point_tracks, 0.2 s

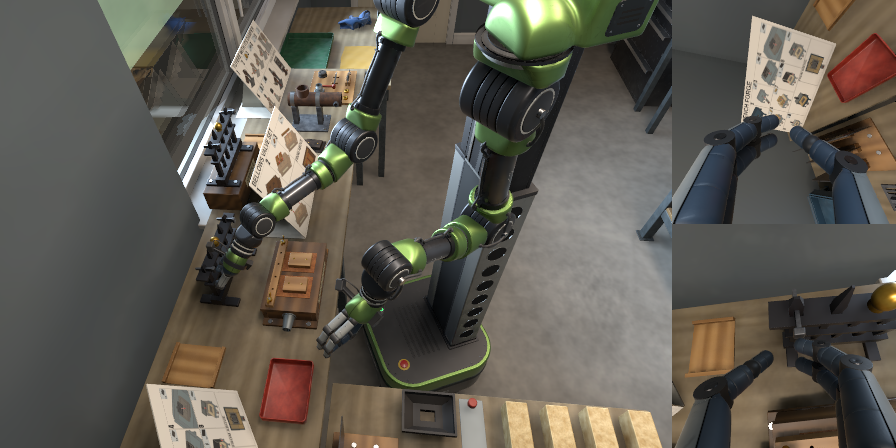R -331 150 1248, -52 48 71, 14 -77 62, 22, tips 0 -20 145, 12 19 146, -12 19 147. L -14 263 925, -64 76 15, 45 21 87, 12, tips 0 15 146, 12 -14 147, -12 -14 147. Base. Camera 1214, -6 -64 -77
0: (234.8, 257.7, 1.163)
1: (217.8, 281.4, 1.235)
2: (222.4, 269.0, 1.261)
3: (0.000, -0.020, 0.145)
4: (0.012, 0.019, 0.146)
5: (-0.012, 0.019, 0.147)
10: (364.8, 305.2, 0.907)
11: (331.8, 345.8, 0.939)
12: (324.8, 346.3, 0.911)
13: (0.000, 0.015, 0.146)
14: (0.012, -0.014, 0.147)
15: (-0.012, -0.014, 0.147)
base: (0.000, 0.000, 0.000)

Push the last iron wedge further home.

0: (234.0, 257.6, 1.163)
1: (217.0, 281.3, 1.235)
2: (221.5, 269.0, 1.262)
3: (0.000, -0.020, 0.146)
4: (0.012, 0.020, 0.147)
10: (364.7, 305.2, 0.907)
11: (331.7, 345.8, 0.939)
12: (324.7, 346.4, 0.911)
